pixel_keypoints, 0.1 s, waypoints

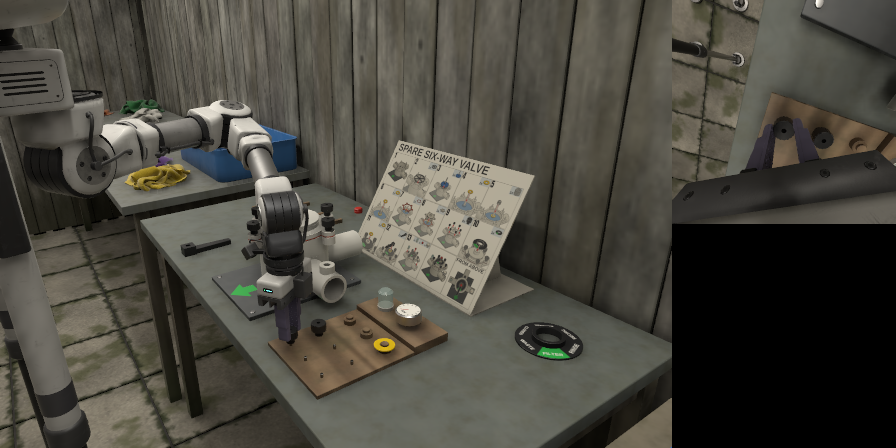R -83 188 915, 4 93 37, 42 -35 84, 26. Base. Camera 1310, -3 -93 -37

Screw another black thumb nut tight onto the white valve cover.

R447507508449606510454591503 B500500500
